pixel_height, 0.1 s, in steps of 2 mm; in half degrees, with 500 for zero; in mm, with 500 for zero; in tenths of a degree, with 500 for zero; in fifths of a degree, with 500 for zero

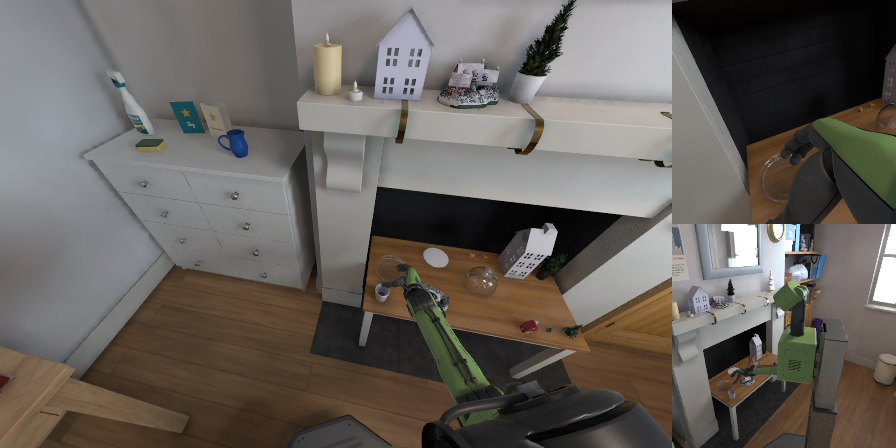R 211 763 494, -50 71 50, 70 0 71, 80, tips 15 -1 124, 24 94 125, 7 94 125, -10 40 66. Base. Head -14 45. Camera 946, 0 70 71, 100 0 0

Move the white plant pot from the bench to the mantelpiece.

R390278080500500500501t500500501i500500500m500500500r500500500 E500500
